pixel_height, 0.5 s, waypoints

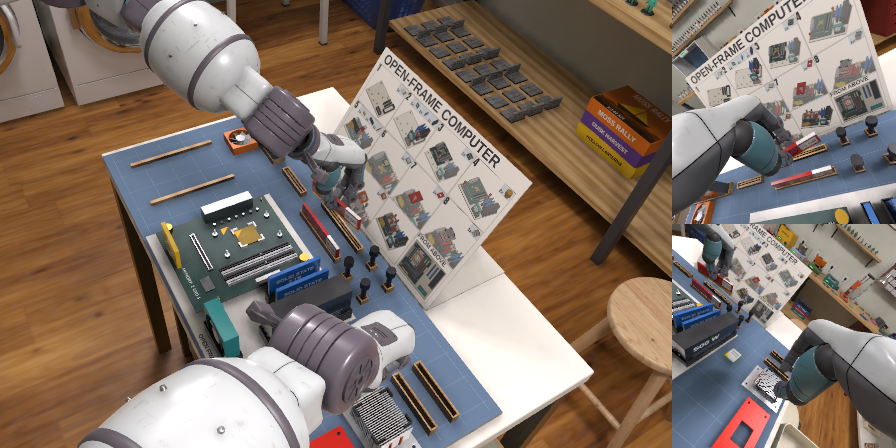R 99 743 385, 0 100 0, 73 0 68, 10, tips 21 36 154, 24 79 154, 9 54 93. L 66 817 787, 1 100 0, -76 1 -65, 0, tips 22 -47 153, 35 -67 154, 9 -68 155. Camera 926, 6 75 66, 100 -8 0

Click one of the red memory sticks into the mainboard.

R365378183500500500499t500500500i500499500m500500499 L302214116500425501499t505464483i495517492m498519490
